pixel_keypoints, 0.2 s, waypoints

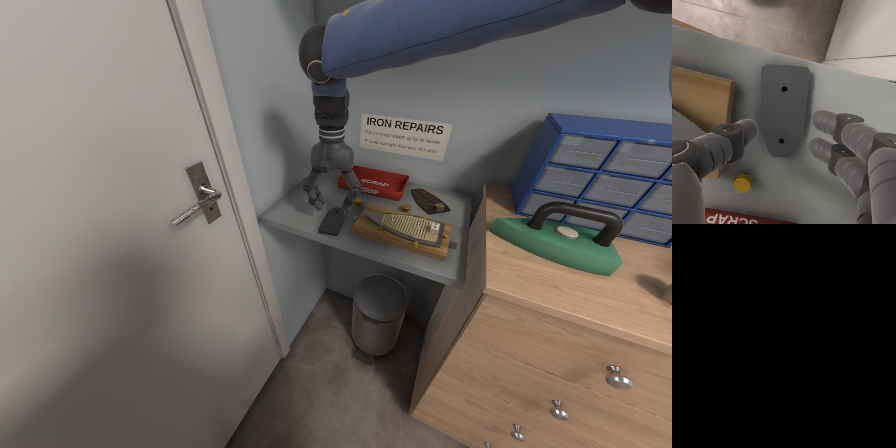R -9 -60 682, 0 79 61, -96 -16 21, 50, tips 0 -37 176, 15 35 178, -15 36 178. Base. Camera 1301, 0 -79 -62

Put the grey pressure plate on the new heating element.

R495415515506476515486471512t500500500i500500500m500500500 B499501500
